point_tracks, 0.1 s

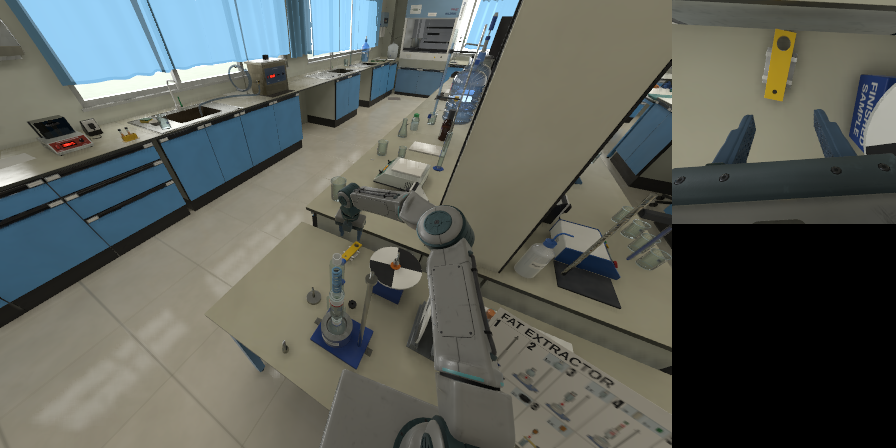R 61 47 935, 5 64 76, 92 26 -28, 62. Base. Camera 843, 0 -74 -67
0: (349.5, 214.8, 0.843)
1: (340.4, 231.5, 0.946)
2: (358.9, 236.9, 0.923)
base: (0.000, 0.000, 0.000)

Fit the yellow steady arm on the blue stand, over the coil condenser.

0: (348.8, 221.5, 0.900)
1: (341.7, 235.2, 1.009)
2: (358.0, 242.3, 0.978)
